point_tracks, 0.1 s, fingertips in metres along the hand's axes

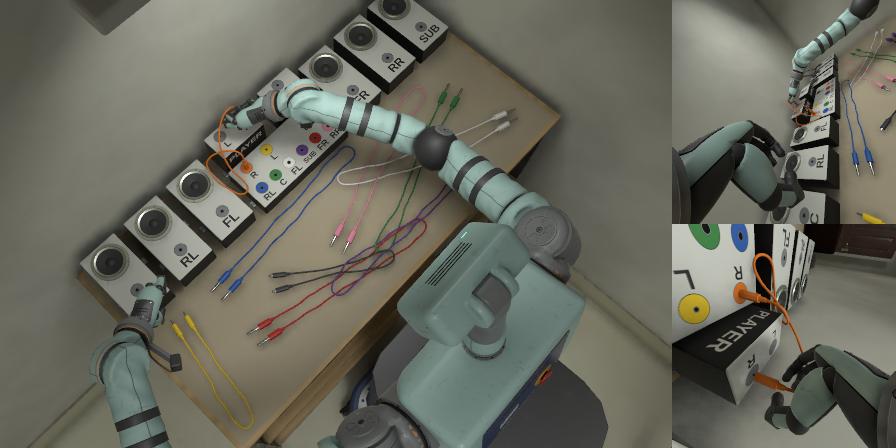R -226 -257 1455, -52 -41 75, -77 60 -21, 9, tips 15 24 91, 15 55 91, 5 37 62. L -323 144 1215, 2 8 100, -4 100 -8, 12, tips 14 -22 90, 14 -57 91, 6 -37 62. Base. Camera 1421, 0 -34 -94
0: (257.3, 124.0, 1.364)
1: (239.6, 104.7, 1.458)
2: (229.1, 112.0, 1.451)
3 thumb: (0.015, 0.024, 0.091)
4 index: (0.015, 0.055, 0.091)
5 middle: (0.005, 0.037, 0.062)
10: (142.4, 302.3, 1.095)
11: (161.8, 308.5, 1.213)
12: (162.9, 291.3, 1.216)
13 thumb: (0.014, -0.022, 0.090)
14 index: (0.014, -0.057, 0.091)
15 middle: (0.006, -0.037, 0.062)
base: (0.000, 0.000, 0.000)

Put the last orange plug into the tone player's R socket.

0: (256.9, 123.4, 1.364)
1: (239.5, 104.3, 1.458)
2: (228.8, 111.8, 1.452)
10: (142.4, 302.2, 1.095)
11: (161.8, 308.6, 1.213)
12: (163.0, 291.2, 1.216)
